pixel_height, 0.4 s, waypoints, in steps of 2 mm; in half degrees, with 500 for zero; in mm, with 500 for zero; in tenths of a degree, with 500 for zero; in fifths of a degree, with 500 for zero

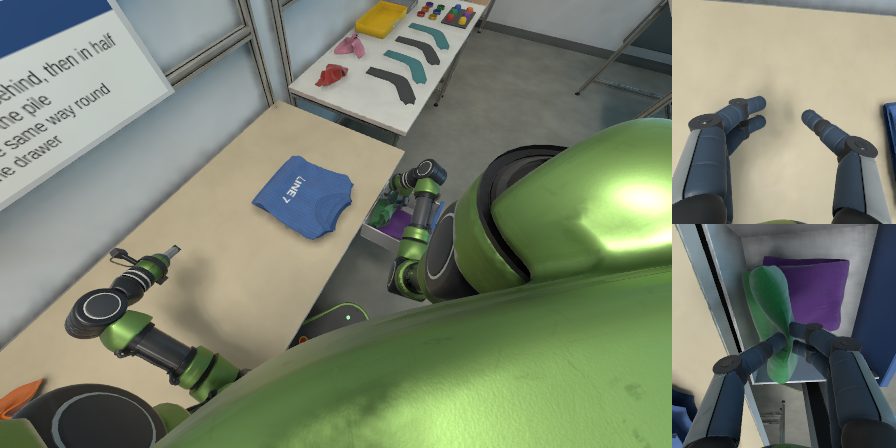R 242 790 504, 0 100 0, 87 0 -49, 1, tips 0 -6 144, 12 12 145, -12 13 146. L -498 626 198, -40 79 46, 65 -11 75, 39, tips 0 28 145, 12 -28 147, -12 -28 146. Base. Head -26 63. Camera 1600, 0 89 45, 100 0 0

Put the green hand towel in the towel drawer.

R407218371500500500499t500529480i500476487m500474487 L163260487500500500501t500500500i500500500m500500500 B500500500 E500500
